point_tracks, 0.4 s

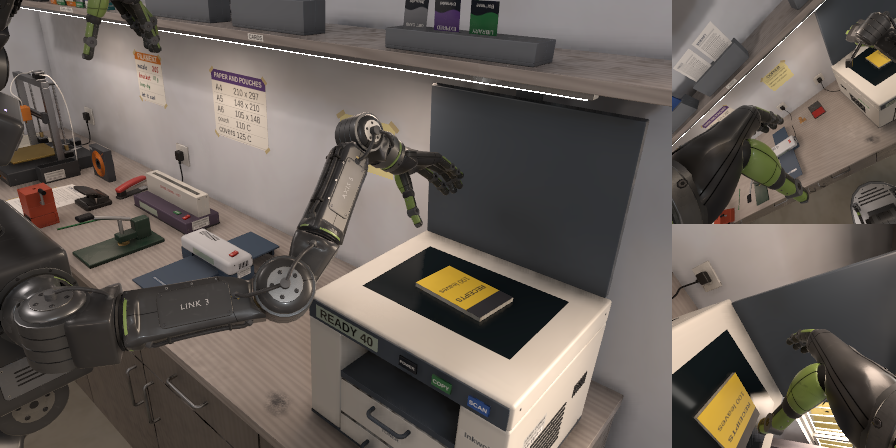R 187 -35 1038, 51 84 19, 55 -49 68, 96, tips 15 -19 119, 21 112 120, 4 113 122, -12 114 118, -28 110 98. L -356 -293 910, -1 90 44, -70 31 -65, 96, tips 15 12 123, 21 -106 124, 4 -106 125, -13 -107 122, -28 -104 102. Camera 1665, 0 -90 -44
0: (402.1, 150.5, 1.015)
1: (419.3, 219.5, 0.999)
2: (445.5, 191.2, 1.077)
3: (0.015, -0.019, 0.119)
4: (0.021, 0.112, 0.120)
5: (0.004, 0.113, 0.122)
6: (-0.012, 0.114, 0.118)
7: (-0.028, 0.110, 0.098)
10: (109.2, -31.5, 0.857)
11: (87.4, 51.4, 0.872)
12: (153.4, 44.3, 0.947)
13: (0.015, 0.012, 0.123)
14: (0.021, -0.106, 0.124)
15: (0.004, -0.106, 0.125)
16: (-0.013, -0.107, 0.122)
17: (-0.028, -0.104, 0.102)

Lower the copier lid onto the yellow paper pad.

0: (374.9, 139.3, 1.051)
1: (409.0, 196.7, 1.014)
2: (428.1, 169.9, 1.101)
5: (0.004, 0.112, 0.122)
7: (-0.028, 0.112, 0.097)
10: (109.2, -31.6, 0.858)
11: (87.5, 51.4, 0.873)
12: (153.5, 44.3, 0.948)
